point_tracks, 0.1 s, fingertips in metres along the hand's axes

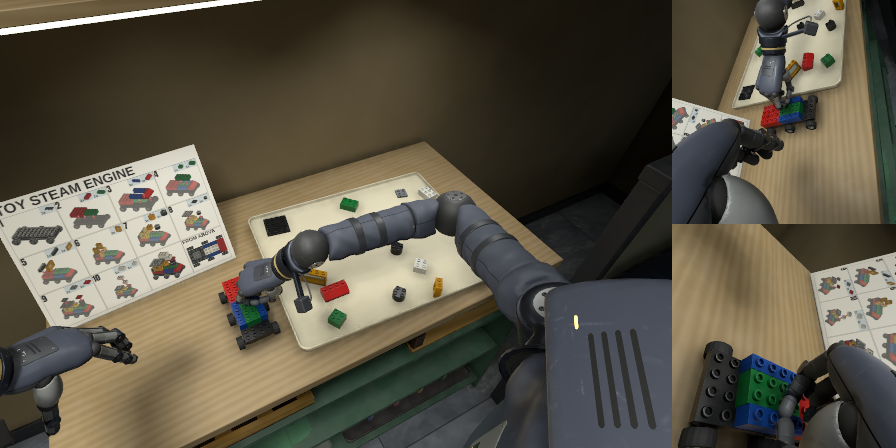R -173 174 904, -12 57 81, -99 3 -17, 0, tips 16 37 106, 20 50 108, 7 45 63, -10 43 56, -22 42 51. L -335 227 562, -2 71 71, -53 59 -60, 96, tips 15 12 123, 21 -106 124, 4 -106 125, -13 -107 122, -28 -104 102. Base. Camera 818, 2 -71 -71
0: (254.6, 276.3, 0.807)
1: (261.2, 301.5, 0.906)
2: (252.0, 302.0, 0.903)
3 thumb: (0.016, 0.037, 0.106)
4 index: (0.020, 0.050, 0.108)
5 middle: (0.007, 0.045, 0.063)
6 ring: (-0.010, 0.043, 0.056)
7 little: (-0.022, 0.042, 0.051)
10: (49.9, 344.6, 0.477)
11: (51.4, 425.4, 0.527)
12: (127.0, 354.6, 0.597)
13 thumb: (0.015, 0.012, 0.123)
14 index: (0.021, -0.106, 0.124)
15 middle: (0.004, -0.106, 0.125)
16 ring: (-0.013, -0.107, 0.122)
17 little: (-0.028, -0.104, 0.102)
base: (0.000, 0.000, 0.000)

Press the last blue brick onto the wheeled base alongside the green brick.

0: (254.5, 276.5, 0.807)
1: (261.2, 301.6, 0.906)
2: (252.0, 302.2, 0.903)
3 thumb: (0.016, 0.035, 0.106)
4 index: (0.020, 0.052, 0.108)
5 middle: (0.007, 0.044, 0.064)
6 ring: (-0.010, 0.043, 0.055)
7 little: (-0.021, 0.041, 0.052)
10: (49.8, 344.3, 0.477)
11: (51.2, 425.2, 0.527)
12: (126.8, 354.4, 0.597)
